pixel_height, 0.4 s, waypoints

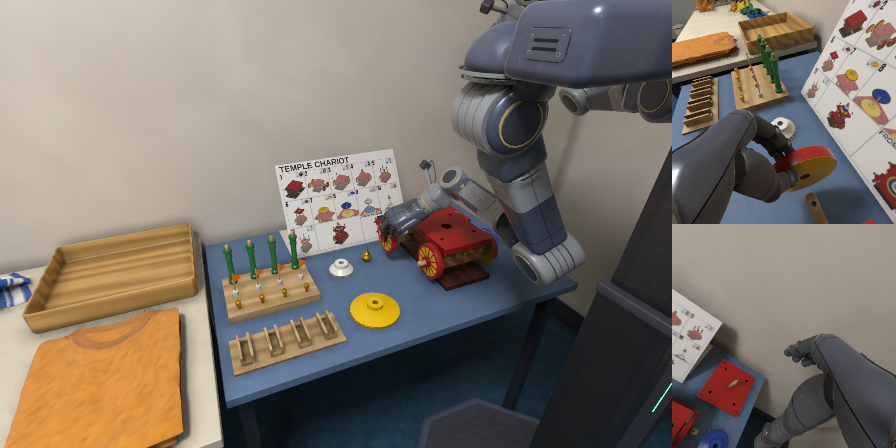R 402 149 1094, 0 100 0, -35 0 94, 96, tips 15 -12 123, 21 106 124, 4 106 125, -13 107 122, -28 104 102. L 152 538 910, -17 87 46, 94 1 34, 10, tips 15 -33 124, 24 -58 125, 6 -58 126, -11 -43 56, -22 -41 51. Base. Camera 625, -1 49 87, 100 2 0

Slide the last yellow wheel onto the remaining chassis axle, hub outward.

R478075476 L393234064501497499490t502477492i498512495m499512495r500500500l501501501 B500500500
